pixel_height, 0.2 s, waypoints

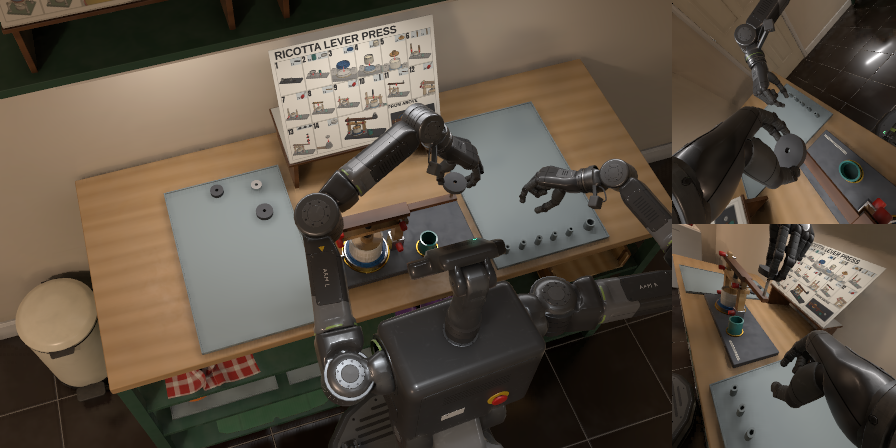R 499 1557 994, -36 93 -12, -82 -25 51, 15, tips 15 26 124, 15 69 125, 7 43 74, -10 41 66, -22 39 60. L 296 1453 992, -3 100 0, -100 -3 -3, 48, tips 15 -14 124, 24 -77 125, 6 -76 125, -10 -42 56, -22 -42 51. Base. Camera 1708, 1 86 51, 100 -1 0

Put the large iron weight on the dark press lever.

R530203152500500500501t500500500i500500500m500500500r500500499l500500500 L454181250500500500485t502474495i499512498m500515496r500500500l500500500 B500500500
